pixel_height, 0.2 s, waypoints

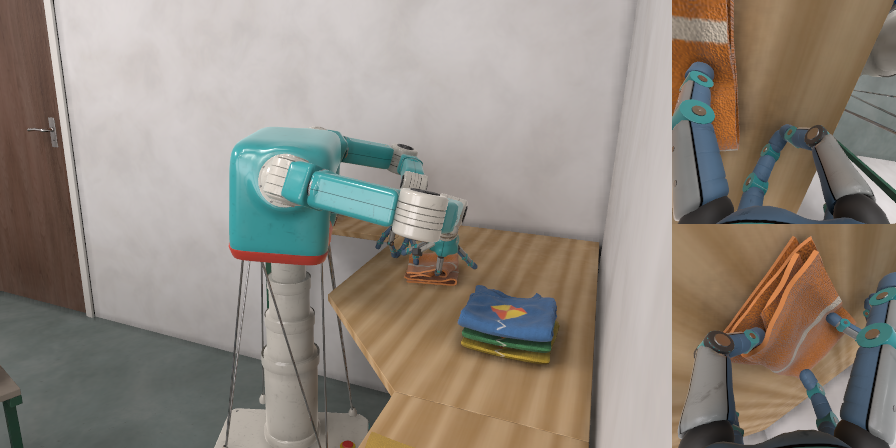R 280 513 1402, 2 82 56, 24 -55 80, 54, tips 0 -34 124, 96 0 108, 0 34 124, -92 0 112. L 177 542 1546, -23 97 -11, -75 -25 -61, 0, tips 0 3 122, 83 0 117, 0 -4 122, -75 0 122. Base. Camera 564, 0 28 96, 100 0 0

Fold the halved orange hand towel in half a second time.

R439260052500500500499t500500500i499500500m500500500r496500496 L394253021501500501500t500477481i495500503m500532468r500500499 B500500501
